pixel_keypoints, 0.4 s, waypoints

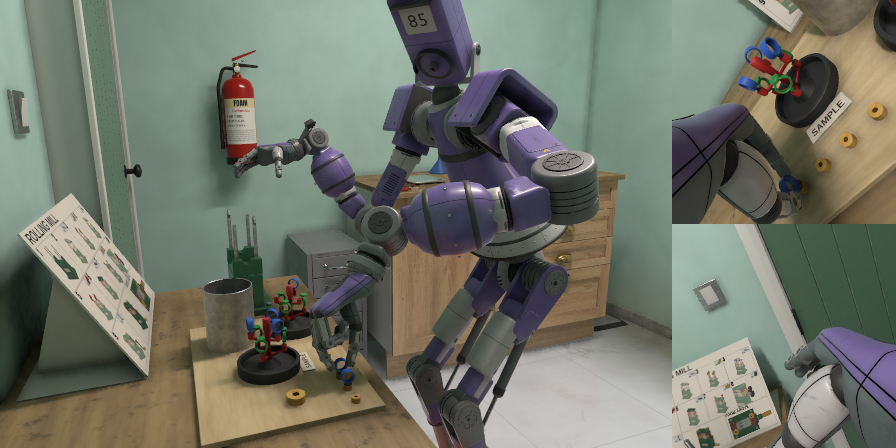R -209 -143 1326, -22 67 -71, -98 -17 14, 96, tips 15 -12 123, 21 106 124, 4 106 125, -13 107 122. L 5 217 789, 14 98 -12, 95 -10 29, 7, tips 15 -30 124, 15 -61 125, 7 -43 71, -10 -40 63. Base. Camera 1224, -3 -98 -22

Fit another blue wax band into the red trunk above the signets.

R436381500442423500401414500t500500500r500500500 L492582498509693496496696499t501492498i501508498m500500496r500499496 B500500500
